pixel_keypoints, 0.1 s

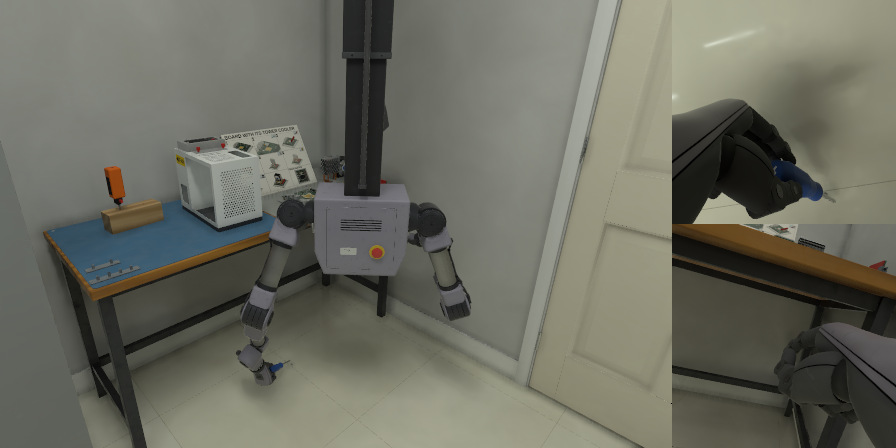R 238 109 1827, -60 67 45, -42 -73 53, 0, tips 33 78 95, 26 110 121, 5 40 64, -11 38 58, -27 36 55. L -283 630 1784, 38 6 92, 8 -100 3, 18, tips 15 -28 124, 22 -59 126, 5 -63 125, -12 -43 56, -28 -40 51. Base. Camera 1353, 1 -92 -38

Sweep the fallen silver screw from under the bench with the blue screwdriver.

R571509500t500500500i500500500m500500500r500500500l500499501 L417728504433712503433721504t504466486i498518493m500517492r500500500l500500500
